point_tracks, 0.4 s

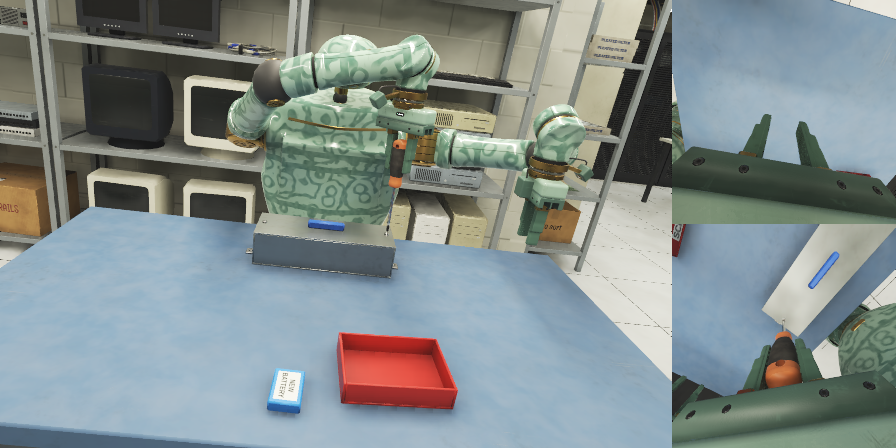R 130 -124 978, -11 93 36, -77 -31 56, 31. L 384 20 932, -12 92 37, -1 37 -93, 36. Base. Camera 463, 12 -92 -36
0: (406.7, 106.0, 0.935)
1: (407.7, 167.1, 0.964)
2: (386.9, 161.2, 0.993)
10: (544.0, 175.6, 0.888)
11: (532.4, 238.8, 0.906)
12: (522.0, 228.0, 0.958)
base: (0.000, 0.000, 0.000)

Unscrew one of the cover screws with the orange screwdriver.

0: (406.2, 109.6, 0.937)
1: (399.3, 168.7, 0.973)
2: (394.3, 166.0, 0.990)
10: (543.9, 175.6, 0.888)
11: (532.3, 238.9, 0.906)
12: (522.0, 228.0, 0.958)
